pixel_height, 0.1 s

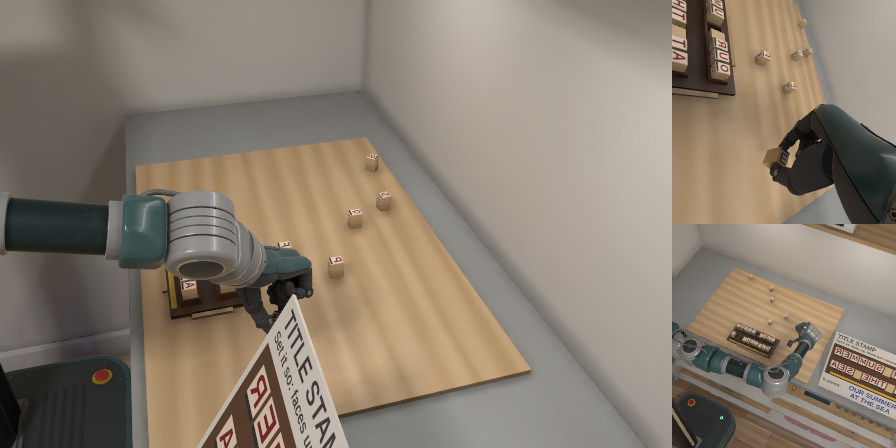R -70 555 572, 16 98 -8, 40 1 92, 6, tips 15 32 124, 15 64 125, 6 44 69, -10 40 61, -21 40 55. Base. Camera 643, 1 58 82, 100 -1 0

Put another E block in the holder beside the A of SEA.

R259287108500469500494t501514496i502486496m500500498r500500498l500500498 B500500500
